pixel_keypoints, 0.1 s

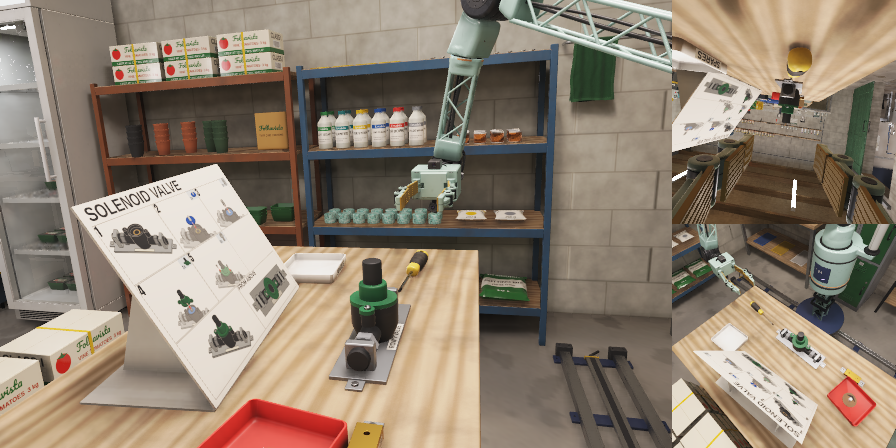R 194 -51 1121, -36 30 -88, 93 3 -37, 80. Camera 362, -6 -97 -23

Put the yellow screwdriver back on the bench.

done
